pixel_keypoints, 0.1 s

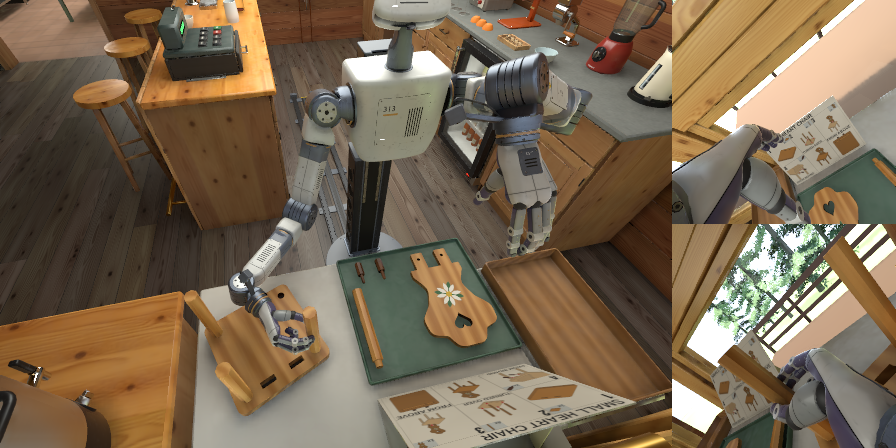R -64 263 781, 100 10 3, -5 75 -66, 26, tips 14 27 125, 24 69 125, 4 68 124, -10 40 66, -21 39 59. L 278 -2 548, 0 65 76, -23 -74 64, 96, tips 15 12 123, 21 -106 124, 4 -106 125, -13 -107 122, -28 -104 102. Base. Camera 916, -1 -65 -76

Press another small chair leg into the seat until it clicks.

R425651500474648494472667507t502515496i499494499m500495498r500500500l500500500 L689416500 B500500500
